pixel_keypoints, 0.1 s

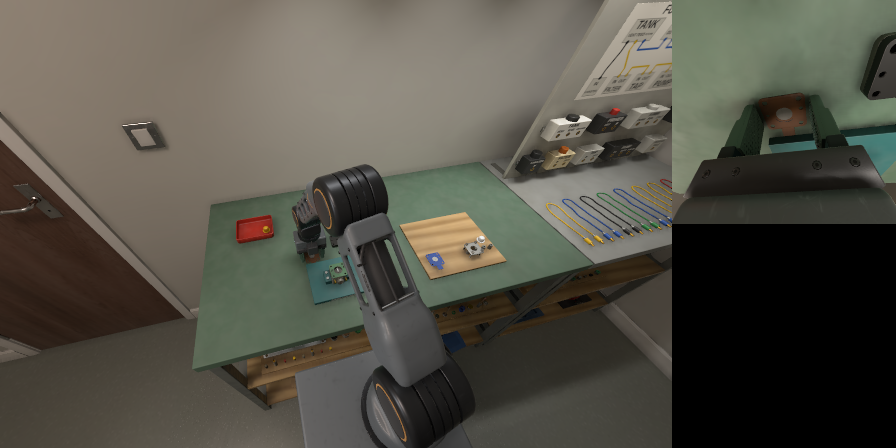R -83 101 866, 0 68 73, 96 -20 19, 56. Base. Head -15 47. Camera 715, 0 -68 -73

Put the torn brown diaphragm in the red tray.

R472508500465547501485539499
